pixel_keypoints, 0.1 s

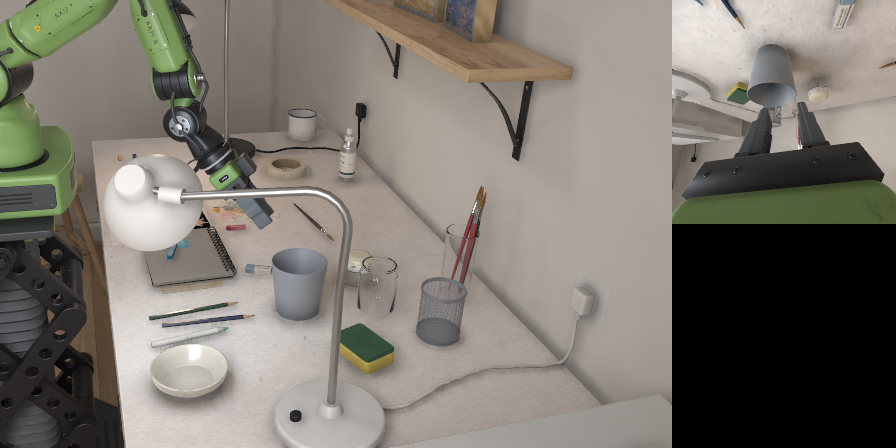R -134 -15 1360, 58 75 30, -3 -36 93, 38. Camera 764, 6 -90 -43

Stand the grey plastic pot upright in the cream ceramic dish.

R400433522442512519444495518
